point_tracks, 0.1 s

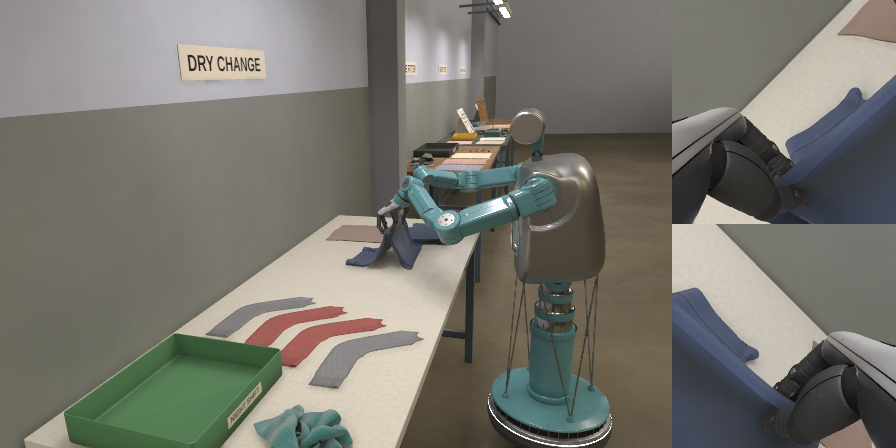R 274 -16 2267, 5 96 27, -93 -5 35, 3, tips 14 32 125, 22 49 125, 2 51 125. L 209 33 2099, 5 96 26, 93 5 -35, 4, tips 15 -32 125, 21 -50 126, 6 -52 126. Base. Camera 1539, -5 -96 -26
0: (397.6, 192.4, 2.235)
1: (400.7, 219.5, 2.263)
2: (395.4, 219.2, 2.271)
3: (0.014, 0.032, 0.125)
4: (0.022, 0.049, 0.125)
5: (0.002, 0.051, 0.125)
10: (386.2, 202.2, 2.068)
11: (389.7, 231.4, 2.095)
12: (384.0, 231.1, 2.103)
13: (0.015, -0.032, 0.125)
14: (0.021, -0.050, 0.126)
15: (0.006, -0.052, 0.126)
base: (0.000, 0.000, 0.000)

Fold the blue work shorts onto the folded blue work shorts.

0: (396.4, 185.6, 2.229)
1: (399.1, 212.9, 2.257)
2: (394.6, 212.7, 2.264)
3: (0.018, 0.064, 0.111)
4: (0.018, 0.028, 0.115)
5: (0.005, 0.041, 0.120)
10: (384.9, 195.1, 2.061)
11: (387.9, 224.4, 2.089)
12: (383.1, 224.2, 2.096)
13: (0.019, -0.065, 0.111)
14: (0.019, -0.030, 0.116)
15: (0.005, -0.042, 0.120)
